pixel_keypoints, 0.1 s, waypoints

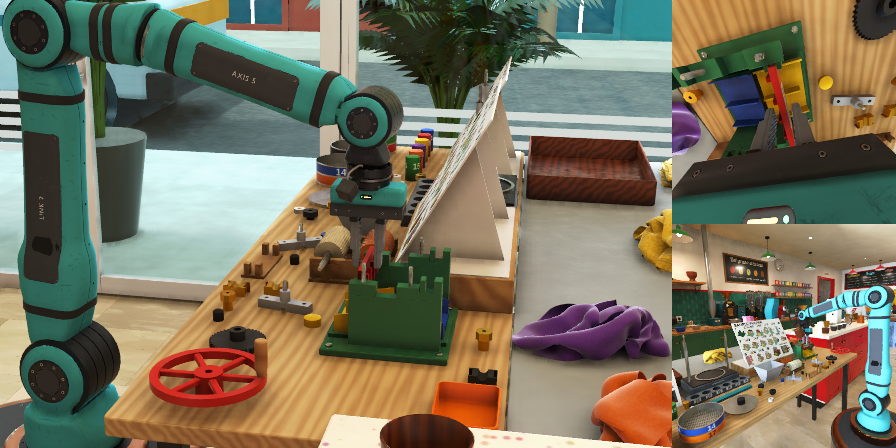R 48 53 1554, -1 95 31, -98 -7 18, 22. Base. Camera 1414, 1 -96 -30

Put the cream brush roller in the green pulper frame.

R532424498543536497517534497
